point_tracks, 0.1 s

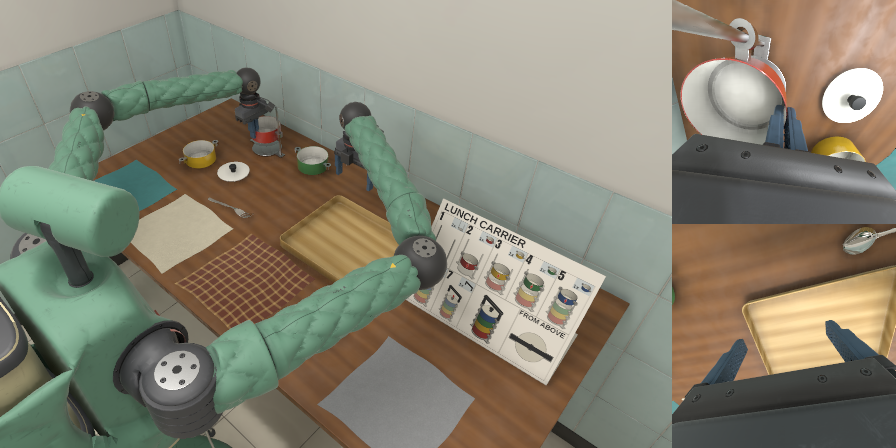R 55 -138 1601, 1 74 68, 75 45 -50, 110. L -295 -326 1921, 1 74 68, -67 51 -55, 4. Base. Camera 1931, -1 -74 -68
0: (354.0, 143.9, 1.520)
1: (337.2, 168.7, 1.633)
2: (370.0, 186.0, 1.569)
10: (249.5, 103.5, 1.840)
11: (251.0, 134.3, 1.914)
12: (256.0, 131.6, 1.928)
base: (0.000, 0.000, 0.000)

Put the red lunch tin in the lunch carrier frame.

0: (354.0, 143.8, 1.520)
1: (337.2, 168.7, 1.633)
2: (370.0, 186.1, 1.569)
10: (249.7, 104.7, 1.844)
11: (251.6, 135.3, 1.919)
12: (255.8, 132.9, 1.930)
